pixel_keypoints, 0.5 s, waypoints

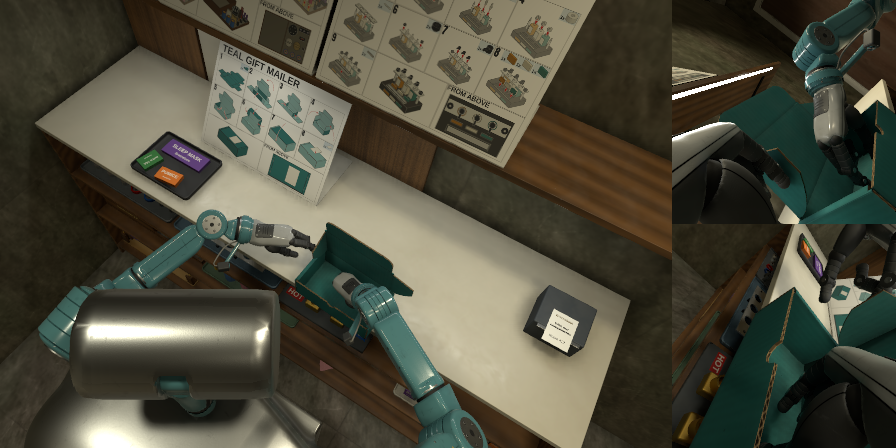R 37 180 1221, 15 39 91, -60 -69 39, 20, tips 16 24 124, 15 74 126, 6 43 74. L -77 65 1188, 59 38 71, -81 22 55, 27, tips 15 -18 124, 15 -75 126, 6 -44 74. Base. Camera 1945, 5 -53 -85

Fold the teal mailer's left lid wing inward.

R508592509522627505508600511t502485501i500503500m500500500 L457506500481537501499531498t500500500i501499499m500500500 B500500500
